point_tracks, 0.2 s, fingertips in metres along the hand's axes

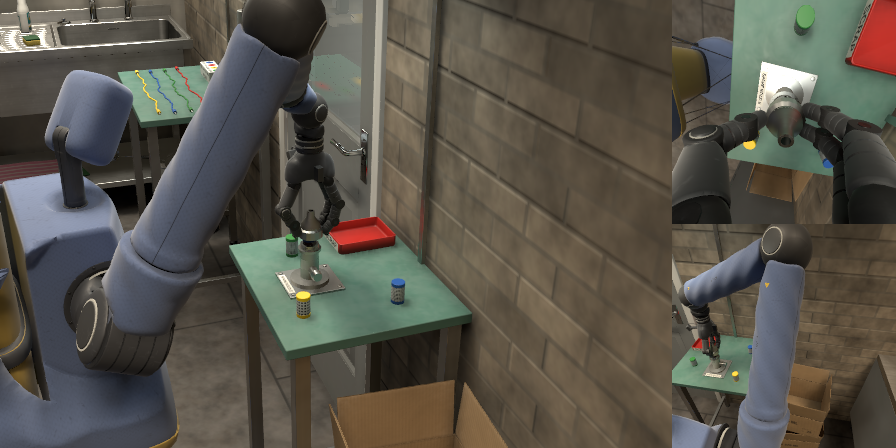R -57 5 1754, -1 91 42, 87 -20 45, 41, tips 0 -32 176, 15 32 177, -15 31 177. Camera 1789, 1 -90 -43
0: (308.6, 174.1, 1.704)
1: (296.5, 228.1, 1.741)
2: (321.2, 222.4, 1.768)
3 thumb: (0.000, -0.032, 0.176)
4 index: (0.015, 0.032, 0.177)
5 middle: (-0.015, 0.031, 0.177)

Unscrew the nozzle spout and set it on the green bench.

0: (313.5, 170.9, 1.687)
1: (303.9, 224.7, 1.728)
2: (323.2, 220.6, 1.748)
3 thumb: (0.000, 0.007, 0.158)
4 index: (0.015, 0.000, 0.166)
5 middle: (-0.015, -0.001, 0.166)
